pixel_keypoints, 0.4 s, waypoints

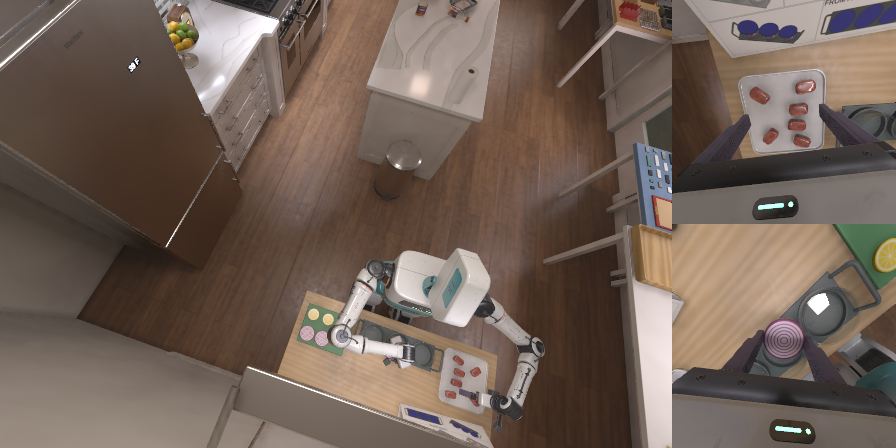R 275 629 1419, -8 37 92, -31 -89 33, 74. L 657 809 1341, -8 38 92, -96 -27 3, 128. Base. Camera 1704, 8 -38 -92

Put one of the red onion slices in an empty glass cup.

R582692502577704503569678500 L652762500622748500653762500 B500500500
